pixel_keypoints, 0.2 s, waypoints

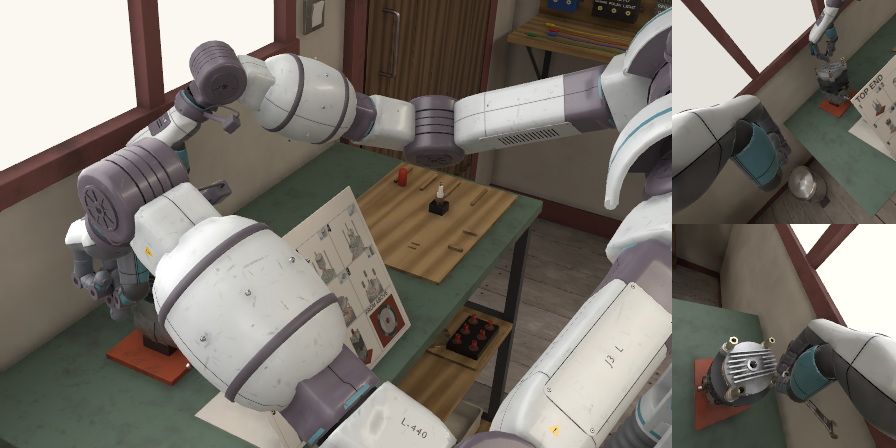R -308 -45 1528, -5 77 64, -95 16 -28, 8, tips 21 44 152, 30 70 154, 6 75 155. L -265 103 1055, -3 86 51, 67 40 -63, 0, tips 29 -55 100, 26 -61 154, 8 -55 93. Base. Camera 1038, 3 -86 -51

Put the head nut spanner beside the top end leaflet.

R320379473332466473320469475t503522492i499487495m501489495 L271499499286632499277621499t501500500i500501500m500500501 B500500500
